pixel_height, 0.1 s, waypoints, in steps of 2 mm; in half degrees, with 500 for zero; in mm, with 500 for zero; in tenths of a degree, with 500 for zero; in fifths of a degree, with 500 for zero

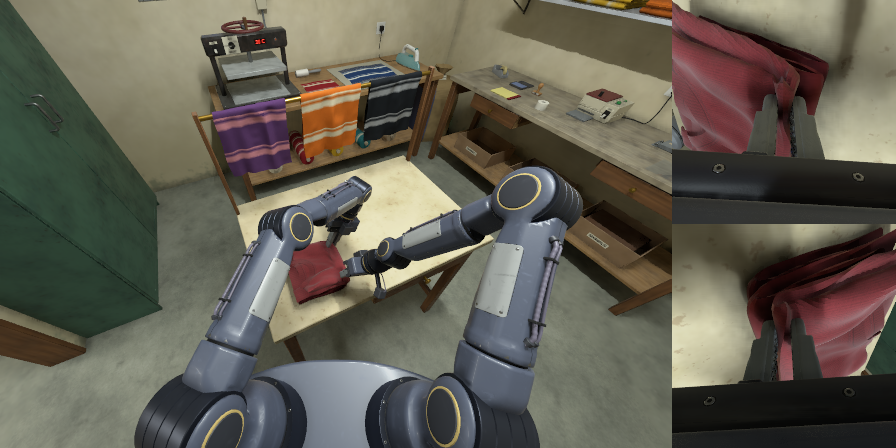R 31 722 396, -52 83 20, -83 -44 -34, 11. L -17 721 514, -37 89 -26, 83 44 34, 10. Base. Head 0 50. Camera 1600, 0 77 64, 100 0 0

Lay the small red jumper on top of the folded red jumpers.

R346273437500500500496 L331243437500500500497 B500501500 E500500
